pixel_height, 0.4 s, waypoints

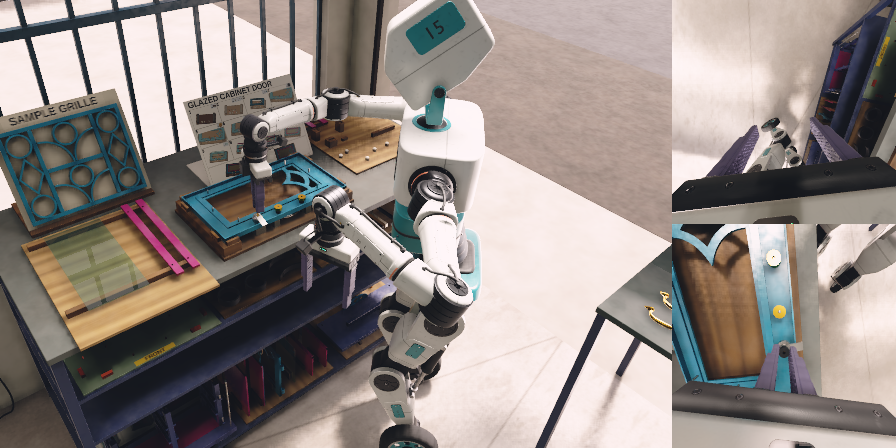R -187 1015 1380, 0 100 0, 43 0 -90, 18. L 19 954 963, 0 100 0, -86 0 50, 95. Base. Camera 1123, 3 61 79, 100 -4 0

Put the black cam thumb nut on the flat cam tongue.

R256206104500500500482 L326292169 B500500500
